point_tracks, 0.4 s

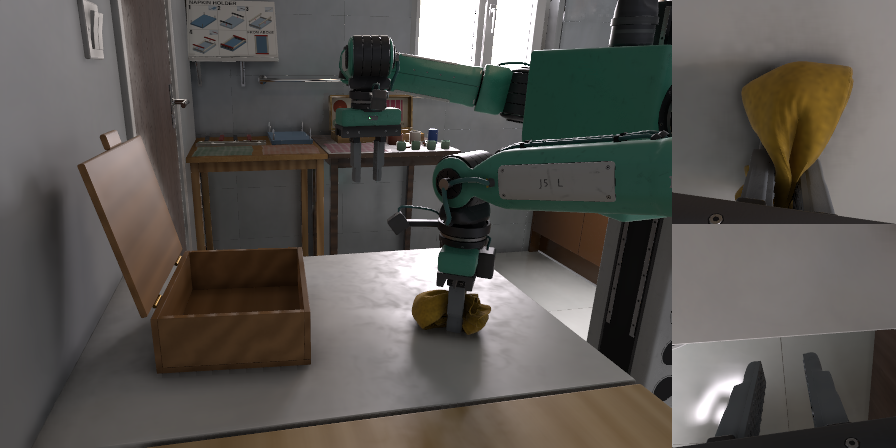R 57 -92 920, -1 95 31, -96 9 -28, 30. L 174 139 716, 0 95 30, 36 -28 89, 12. Base. Camera 361, 1 -95 -30
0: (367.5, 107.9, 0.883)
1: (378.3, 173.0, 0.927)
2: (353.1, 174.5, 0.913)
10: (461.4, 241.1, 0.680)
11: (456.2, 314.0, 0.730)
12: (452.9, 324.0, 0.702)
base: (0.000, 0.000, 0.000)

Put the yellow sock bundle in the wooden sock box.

0: (367.5, 108.0, 0.883)
1: (378.3, 173.0, 0.927)
2: (353.1, 174.6, 0.913)
10: (461.6, 196.3, 0.661)
11: (456.1, 274.9, 0.709)
12: (453.4, 282.1, 0.686)
